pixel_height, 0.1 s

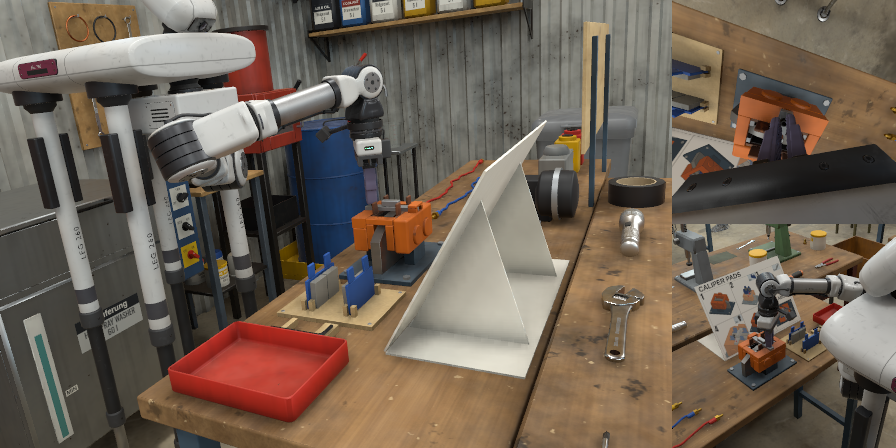R 44 262 1079, 0 100 0, -3 0 100, 9. Base. Camera 400, -3 28 96, 99 11 0

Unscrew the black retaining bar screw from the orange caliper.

R371196138499469500491 B500500500
